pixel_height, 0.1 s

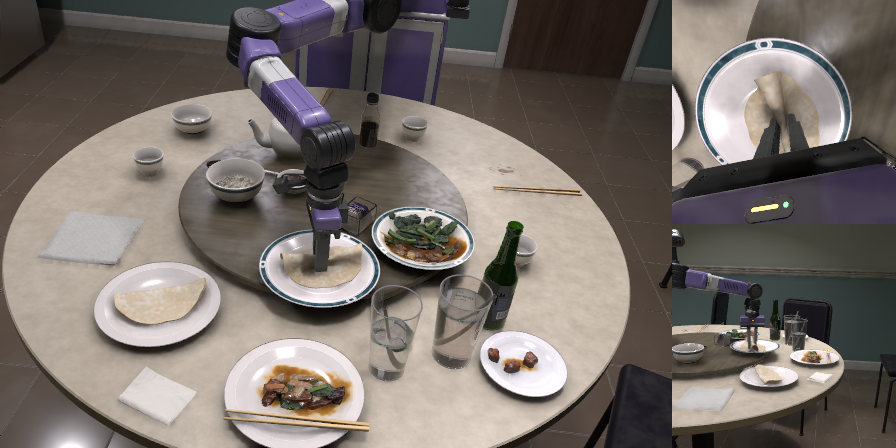R 20 802 973, 0 100 0, -19 0 98, 16. Camera 822, 4 59 81, 100 -6 0

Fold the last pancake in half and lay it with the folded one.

R320260021500500500492
